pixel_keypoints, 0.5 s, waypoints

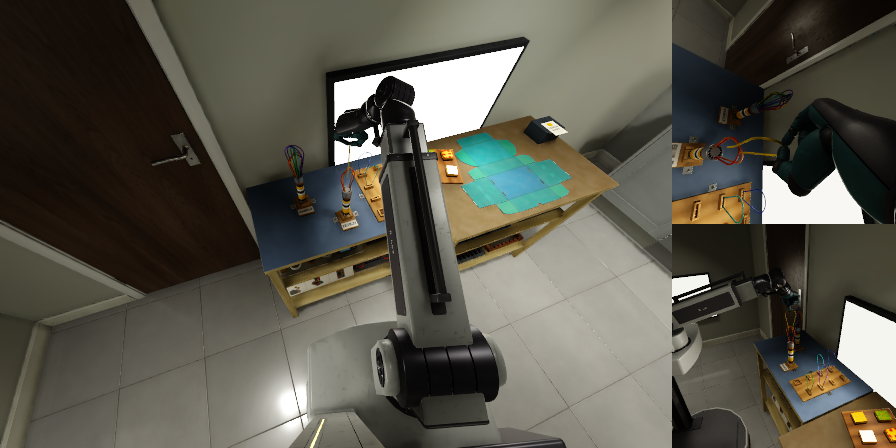R 42 -241 776, 11 27 96, -96 -21 17, 0, tips 17 39 104, 20 53 102, 7 34 79, -8 30 71, -17 31 63. Base. Camera 892, 0 -55 -84

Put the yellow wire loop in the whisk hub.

R507375588516409571509405576t500501499i500498499m500500500r500500499l501500500 B500500500
